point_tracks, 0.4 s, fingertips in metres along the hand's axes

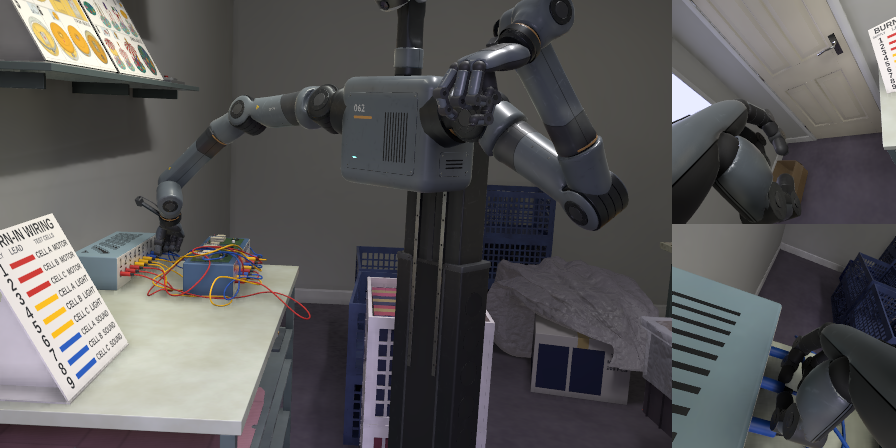R -535 97 2149, -33 94 11, 21 -4 98, 0, tips 17 35 108, 25 60 109, 6 44 75, -13 41 67. L 191 -149 1050, -20 98 4, 79 14 59, 10, tips 18 -28 107, 26 -65 109, 6 -44 75, -13 -40 67. Base. Camera 1307, 4 -99 -16
0: (171.5, 217.9, 2.136)
1: (157.9, 255.1, 2.139)
2: (161.0, 254.5, 2.159)
3 thumb: (0.017, 0.035, 0.108)
4 index: (0.025, 0.060, 0.109)
5 middle: (0.006, 0.044, 0.075)
6 ring: (-0.013, 0.041, 0.067)
10: (480.2, 43.0, 1.045)
11: (469.9, 125.0, 1.059)
12: (456.0, 120.4, 1.041)
13 thumb: (0.018, -0.028, 0.107)
14 index: (0.026, -0.065, 0.109)
15 middle: (0.006, -0.044, 0.075)
16 ring: (-0.013, -0.040, 0.067)
base: (0.000, 0.000, 0.000)

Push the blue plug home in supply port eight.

0: (171.3, 218.2, 2.136)
1: (157.8, 255.4, 2.140)
2: (160.8, 254.8, 2.159)
3 thumb: (0.018, 0.041, 0.104)
4 index: (0.025, 0.052, 0.106)
5 middle: (0.006, 0.044, 0.073)
6 ring: (-0.013, 0.041, 0.065)
10: (479.8, 42.9, 1.045)
11: (469.6, 124.9, 1.059)
12: (455.6, 120.3, 1.041)
13 thumb: (0.017, -0.028, 0.107)
14 index: (0.025, -0.065, 0.108)
15 middle: (0.006, -0.044, 0.074)
16 ring: (-0.013, -0.040, 0.066)
